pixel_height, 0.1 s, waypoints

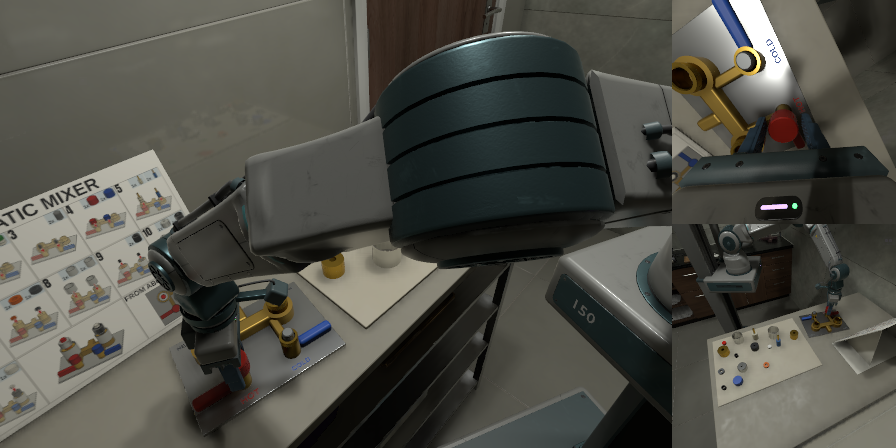R -192 515 324, 0 100 0, 22 0 -98, 50. Base. Camera 571, -5 62 78, 100 8 0

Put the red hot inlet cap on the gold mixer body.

R235364055500449501502 B500500500
